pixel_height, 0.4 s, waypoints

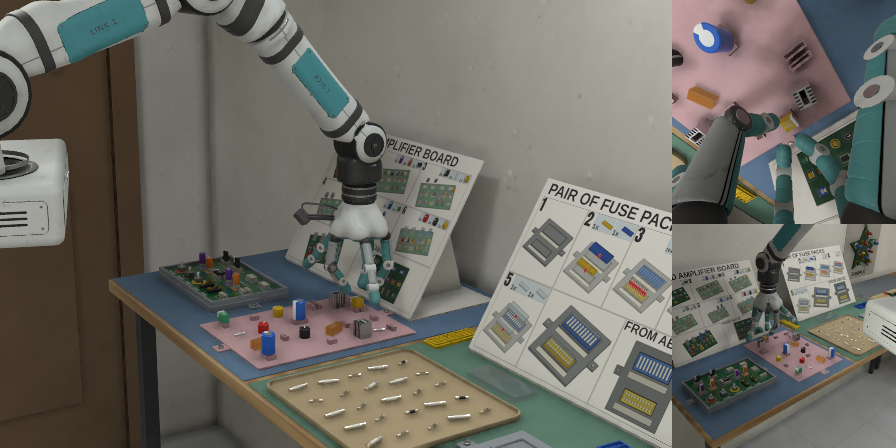R 40 598 1751, -1 100 0, 86 1 51, 27, tips 0 -22 146, 111 -36 131, 13 18 147, -13 17 147, -113 -37 129. Base. Camera 650, 0 27 96, 100 0 0

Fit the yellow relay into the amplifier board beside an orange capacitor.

R357293030500499499500t500500500i503499497m500500500r500500500l500500500 B500500500
